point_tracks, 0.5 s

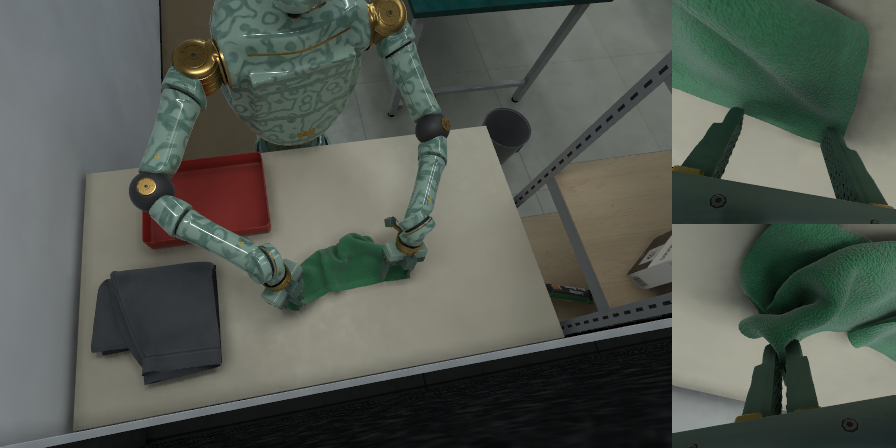R -101 196 1064, 29 52 80, 48 -80 35, 6. L 168 141 1154, -16 68 71, 95 -10 31, 66. Base. Camera 1136, 6 -37 -93
0: (278.3, 278.8, 0.968)
1: (294.2, 301.9, 1.060)
2: (299.3, 293.4, 1.069)
10: (405.8, 245.5, 1.068)
11: (407.4, 270.6, 1.167)
12: (380.1, 274.7, 1.140)
base: (0.000, 0.000, 0.000)

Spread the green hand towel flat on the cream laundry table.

0: (278.4, 279.0, 0.969)
1: (294.3, 302.1, 1.060)
2: (299.3, 293.7, 1.069)
10: (408.9, 249.3, 1.068)
11: (410.3, 274.3, 1.166)
12: (382.7, 277.8, 1.141)
